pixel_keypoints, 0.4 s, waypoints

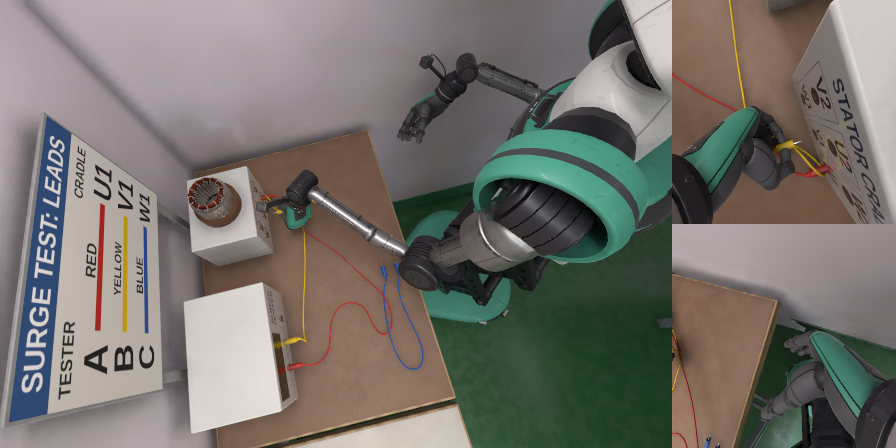R 217 -255 942, -37 90 24, -24 -34 91, 96, tips 15 -12 123, 21 106 124, 4 106 125, -13 107 122, -28 104 102. L -160 -40 957, -48 -25 84, -24 -88 -40, 2, tips 18 -34 106, 19 -56 109, 6 -46 62, -10 -43 56, -22 -41 51. Base. Camera 1751, -9 -35 -93

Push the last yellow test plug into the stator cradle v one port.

R590308500 L458493504443477507445483503t501493496i501507496m500501501r500500500l501501501 B500500500
